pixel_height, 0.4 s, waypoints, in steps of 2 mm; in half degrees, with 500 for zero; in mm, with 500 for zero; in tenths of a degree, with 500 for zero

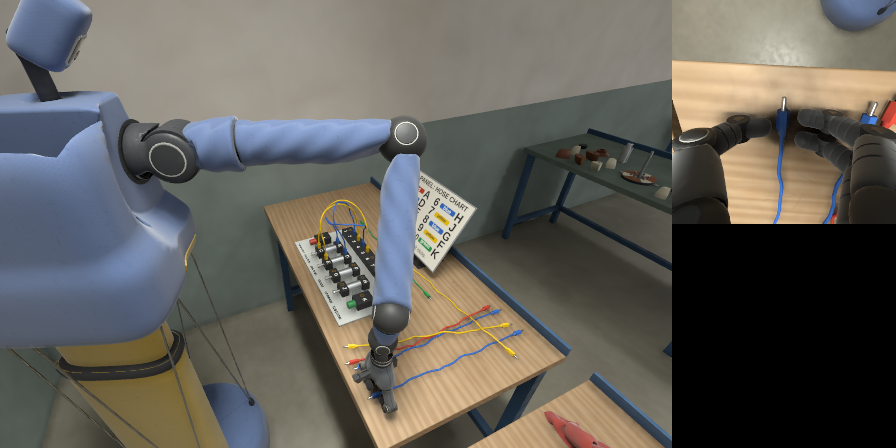R 103 995 537, 0 100 -1, -38 1 93, 29, tips 0 -26 159, 15 25 160, -15 24 160. Base. Camera 1847, -1 57 82, 100 2 0

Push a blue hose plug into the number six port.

R377394425500500500491t500504500i500496501m500496501 B500500500
